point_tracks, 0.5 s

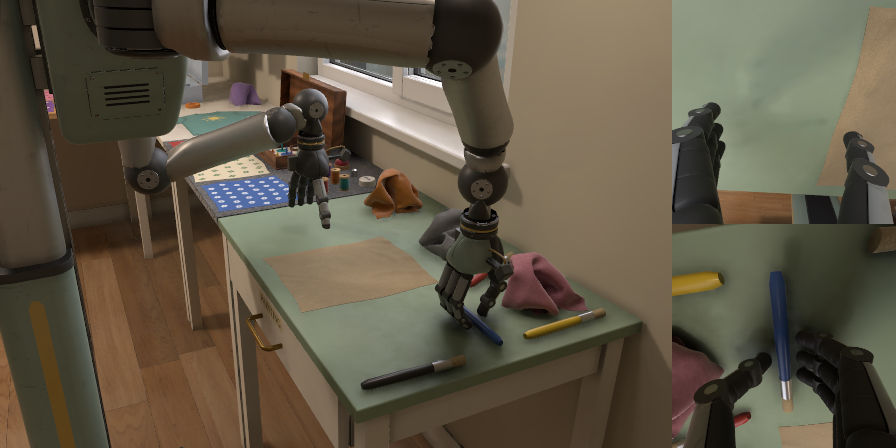R 232 148 1045, 1 92 40, -93 16 -33, 26, tips 0 -23 145, 23 21 147, 0 21 147, -23 20 146. L -53 -32 1380, 1 92 39, 41 35 -84, 126, tips 0 76 145, 23 -74 147, 0 -74 147, -23 -74 147. Base. Camera 1327, -1 -92 -39
0: (476.1, 246.2, 0.997)
1: (482.0, 306.7, 1.052)
2: (459.2, 312.2, 1.037)
3: (0.000, -0.023, 0.145)
4: (0.023, 0.021, 0.147)
5: (0.000, 0.021, 0.147)
6: (-0.023, 0.020, 0.146)
10: (310.4, 157.8, 1.334)
11: (324.5, 220.3, 1.319)
12: (299.9, 198.7, 1.442)
13: (0.000, 0.076, 0.145)
14: (0.023, -0.074, 0.147)
15: (0.000, -0.074, 0.147)
16: (-0.023, -0.074, 0.147)
base: (0.000, 0.000, 0.000)

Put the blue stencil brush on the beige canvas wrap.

0: (475.8, 248.5, 0.998)
1: (480.6, 309.1, 1.053)
2: (459.9, 314.1, 1.039)
3: (0.000, -0.019, 0.145)
4: (0.023, 0.017, 0.147)
5: (0.000, 0.017, 0.147)
6: (-0.023, 0.017, 0.146)
10: (310.3, 157.8, 1.334)
11: (324.5, 220.2, 1.319)
12: (299.9, 198.7, 1.442)
